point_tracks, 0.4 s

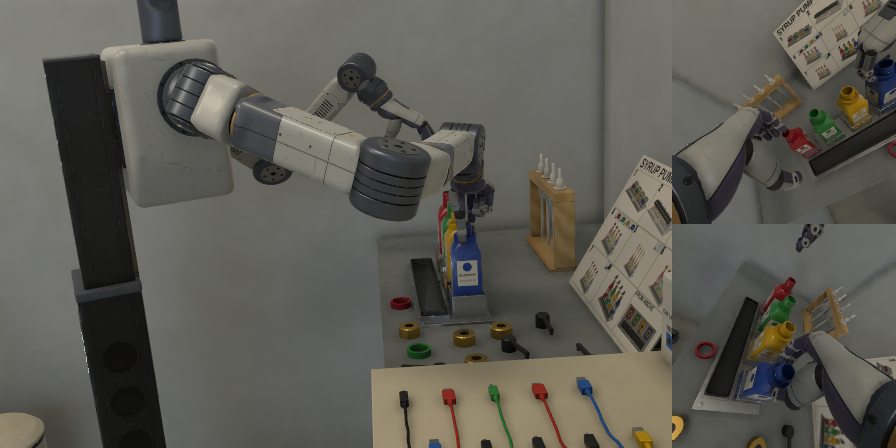R 246 17 1484, 8 95 29, 29 -30 91, 35, tips 16 20 124, 24 70 126, 7 70 126, -10 43 56, -22 42 51. L 163 -140 1697, 8 96 26, -100 6 7, 67, tips 15 -6 124, 20 -88 126, 4 -88 125, -13 -88 122, -28 -90 109. Base. Camera 587, -9 -96 -26
0: (461.7, 170.4, 1.450)
1: (461.8, 236.2, 1.459)
2: (465.7, 227.3, 1.509)
3: (0.016, 0.020, 0.124)
4: (0.024, 0.070, 0.126)
5: (0.007, 0.070, 0.126)
6: (-0.010, 0.043, 0.056)
7: (-0.022, 0.042, 0.051)
10: (406.9, 103.7, 1.666)
11: (389.9, 160.3, 1.700)
12: (430.0, 157.5, 1.694)
13: (0.015, -0.006, 0.124)
14: (0.020, -0.088, 0.126)
15: (0.004, -0.088, 0.125)
16: (-0.013, -0.088, 0.122)
17: (-0.028, -0.090, 0.109)
base: (0.000, 0.000, 0.000)

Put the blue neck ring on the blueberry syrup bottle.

0: (461.3, 162.9, 1.446)
1: (460.7, 230.3, 1.448)
2: (466.0, 218.9, 1.514)
3: (0.016, 0.010, 0.124)
4: (0.024, 0.082, 0.125)
5: (0.007, 0.082, 0.125)
6: (-0.010, 0.041, 0.060)
7: (-0.022, 0.041, 0.055)
10: (407.1, 103.8, 1.666)
11: (390.0, 160.3, 1.700)
12: (430.2, 157.5, 1.695)
13: (0.015, -0.005, 0.124)
14: (0.020, -0.089, 0.125)
16: (-0.013, -0.089, 0.122)
17: (-0.027, -0.090, 0.109)
